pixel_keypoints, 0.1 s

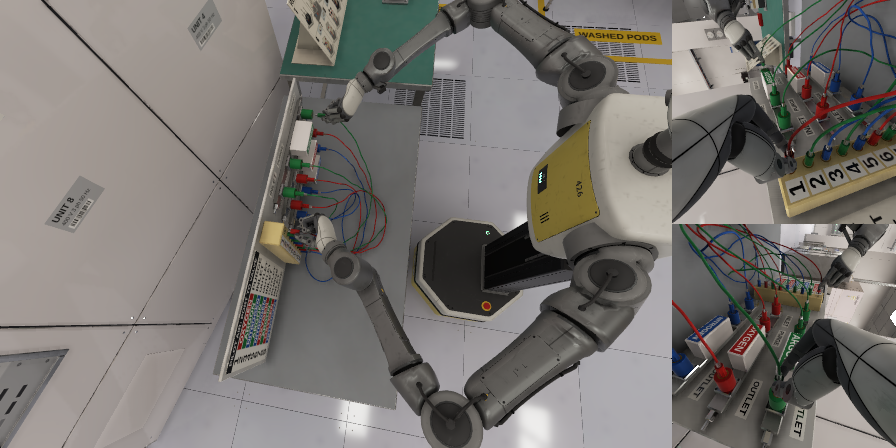R -35 -364 1002, -82 4 58, -16 94 -29, 0, tips 17 38 133, 17 62 134, 7 48 68, -11 46 60. L -104 21 853, -81 4 58, -16 94 -29, 1, tips 16 -37 134, 18 -61 137, 7 -49 67, -11 -47 60. Base. Camera 1877, -7 -31 -95

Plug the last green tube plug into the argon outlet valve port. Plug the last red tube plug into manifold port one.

R517322501487335499486338502t501518494i503481492m500500500r500500500 L495507501460512502460506500t504488496i502513496m500501501r500500500 B500500500
